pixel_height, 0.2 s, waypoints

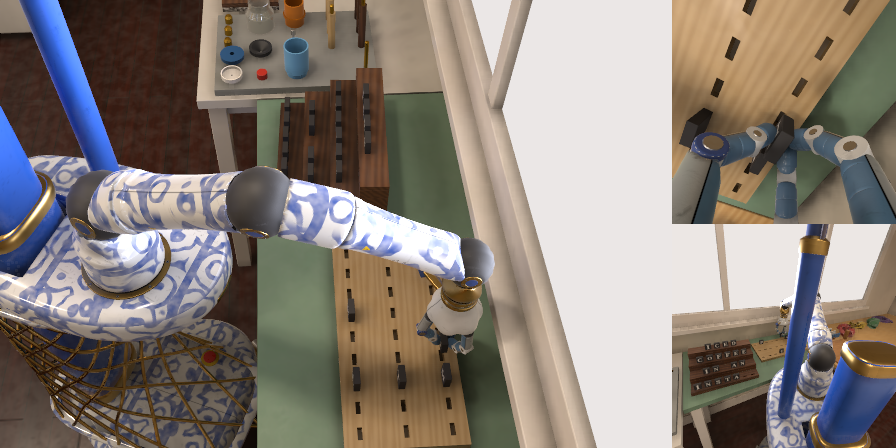R 206 1140 571, 0 100 1, 100 0 5, 8, tips 0 -16 147, 8 7 144, -7 7 144. Base. Camera 1218, 1 81 58, 100 -1 0

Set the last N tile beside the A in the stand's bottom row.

R433317102500501501492t500512494i493493495m507493495 B500500500
